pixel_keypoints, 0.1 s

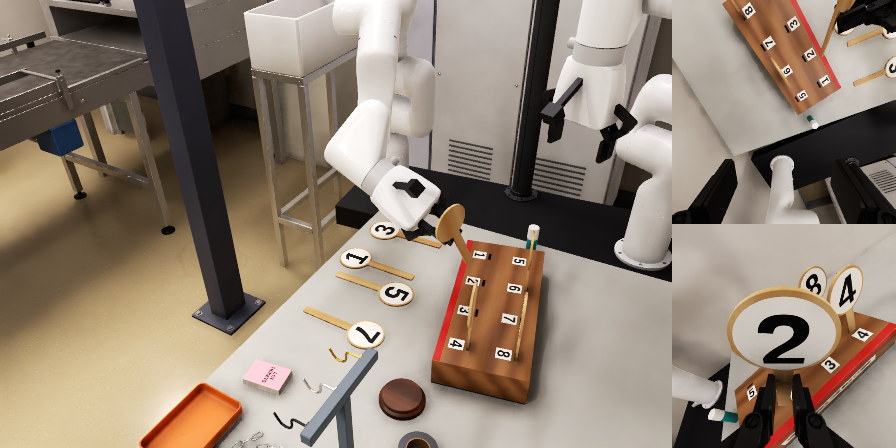R 207 12 1074, 75 62 -23, -65 74 -15, 17. L 419 -138 987, 4 82 57, -58 -44 68, 89. Camera 1628, -6 -82 -56

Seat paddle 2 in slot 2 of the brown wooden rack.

R564453493618501498613513497 L754280500
